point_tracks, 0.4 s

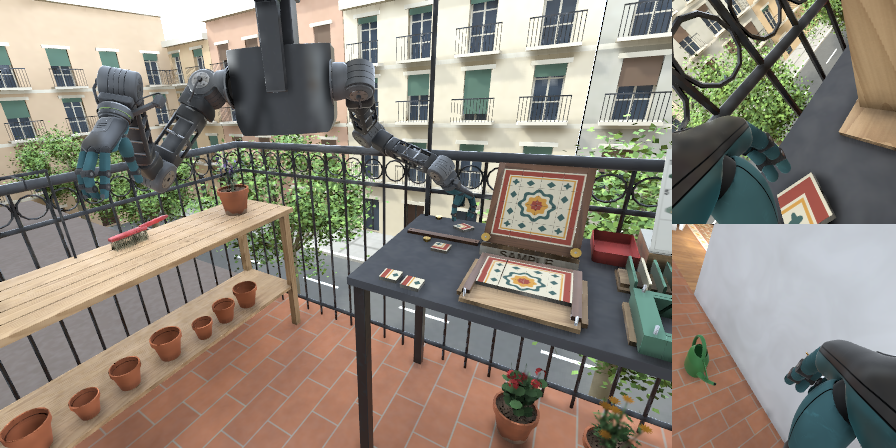R -451 -82 712, 6 93 36, -8 37 -93, 96, tips 15 -12 123, 21 106 124, 4 106 125, -13 107 122. L 485 -31 1304, 6 93 37, -90 21 -38, 62, tips 15 -9 125, 24 -85 126, 6 -85 125, -10 -41 66. Base. Camera 533, -6 -93 -36
0: (102.8, 124.9, 0.669)
1: (137.5, 177.3, 0.766)
2: (100.3, 191.9, 0.659)
3: (0.015, -0.012, 0.123)
4: (0.021, 0.106, 0.124)
5: (0.004, 0.106, 0.125)
6: (-0.013, 0.107, 0.122)
10: (463.9, 184.6, 1.259)
11: (453.0, 217.0, 1.288)
12: (469.3, 212.8, 1.319)
13: (0.015, -0.009, 0.125)
14: (0.024, -0.085, 0.126)
15: (0.006, -0.085, 0.125)
16: (-0.010, -0.041, 0.066)
base: (0.000, 0.000, 0.000)

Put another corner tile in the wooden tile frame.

0: (102.7, 124.8, 0.669)
1: (137.3, 177.3, 0.766)
2: (100.2, 191.8, 0.659)
10: (466.0, 187.1, 1.276)
11: (455.0, 219.0, 1.305)
12: (471.3, 215.0, 1.335)
13: (0.015, -0.008, 0.125)
15: (0.005, -0.085, 0.125)
